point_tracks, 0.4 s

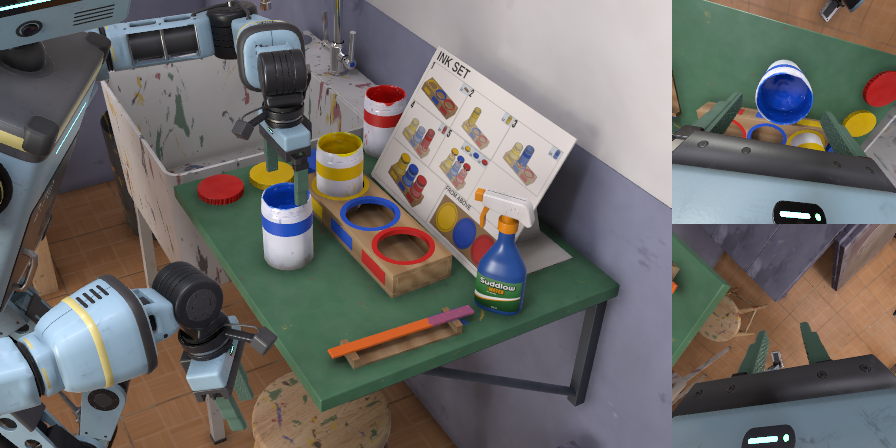R -132 254 1232, 26 79 55, -10 59 -80, 45. L -87 -76 1549, 0 81 58, -46 -52 72, 110. Base. Camera 1854, 0 -81 -58
0: (210.2, 344.0, 1.166)
1: (243.9, 388.7, 1.258)
2: (235.2, 424.0, 1.206)
10: (282.8, 119.2, 1.479)
11: (270.0, 162.2, 1.596)
12: (301.1, 198.3, 1.502)
base: (0.000, 0.000, 0.000)

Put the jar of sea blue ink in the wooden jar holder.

0: (210.2, 344.0, 1.166)
1: (244.0, 388.7, 1.258)
2: (235.2, 424.0, 1.206)
10: (284.5, 142.7, 1.509)
11: (271.8, 183.2, 1.626)
12: (302.4, 219.9, 1.532)
